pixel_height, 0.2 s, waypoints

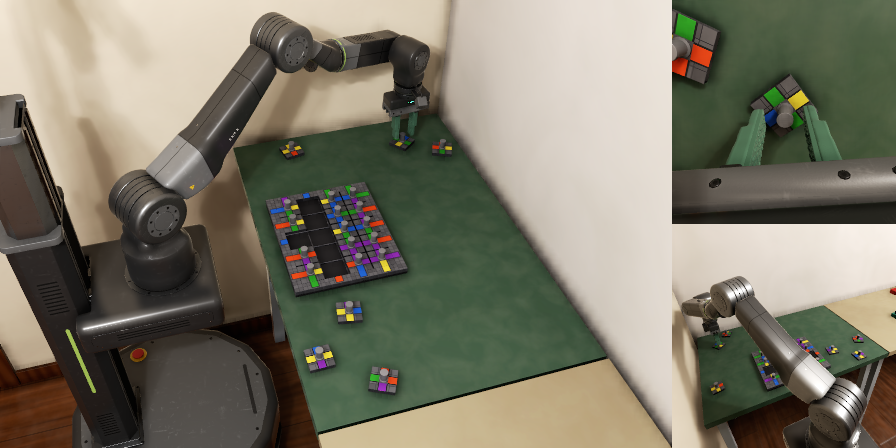R 178 1039 1451, -1 100 0, -92 -1 -39, 34. Base. Camera 1079, 0 69 73, 100 0 0

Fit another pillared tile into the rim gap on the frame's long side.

R402135027500500500494
